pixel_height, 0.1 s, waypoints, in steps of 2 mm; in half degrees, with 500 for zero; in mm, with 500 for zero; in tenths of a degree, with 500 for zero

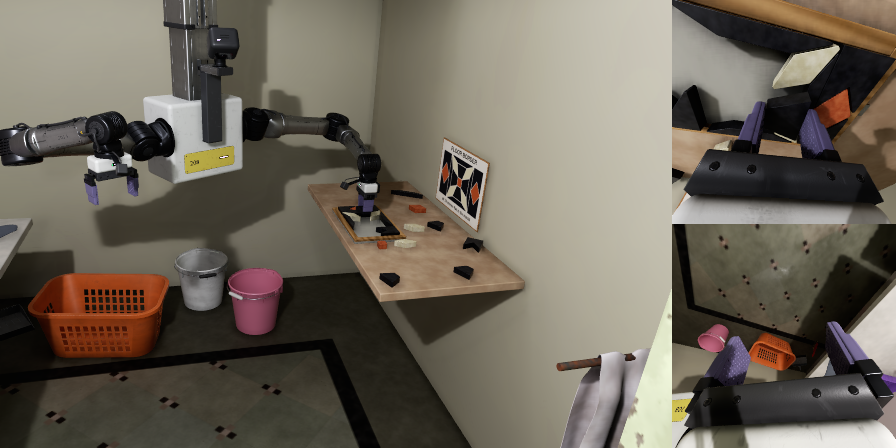R -544 505 1322, 0 100 0, -69 0 -73, 94. L 159 751 1987, 0 100 0, -29 0 96, 44. Base. Camera 1636, 2 39 92, 100 -6 0

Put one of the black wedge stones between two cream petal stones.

R113193565 L364206442500502500491 B500500500
